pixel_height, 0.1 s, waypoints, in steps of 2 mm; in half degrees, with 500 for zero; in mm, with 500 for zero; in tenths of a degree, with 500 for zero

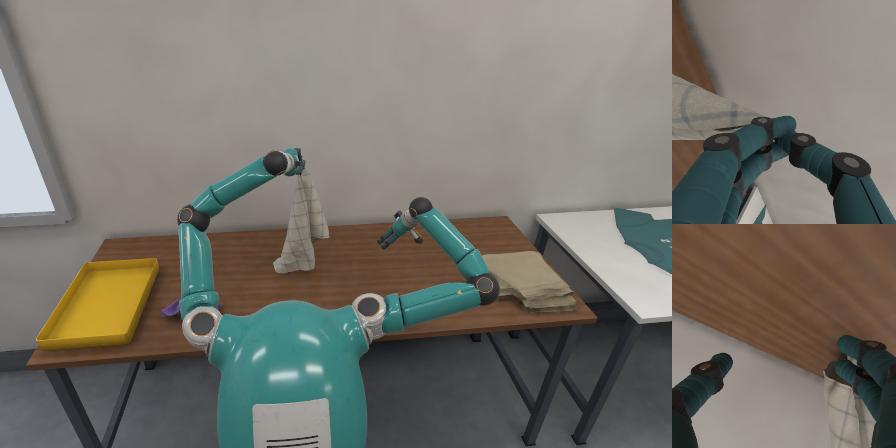R 202 843 1305, -26 79 56, -73 22 -65, 89, tips 0 -54 145, 12 53 147, -12 53 147. L -126 602 1409, 23 37 90, 9 -93 35, 0, tips 0 1 143, 12 2 144, -12 0 145. Base. Camera 1877, 0 52 85, 100 0 0

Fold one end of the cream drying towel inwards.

R392235517500501499500t500500500i500499500m500500500 L299161637499500500500t500479485i500514491m500517490 B500495500
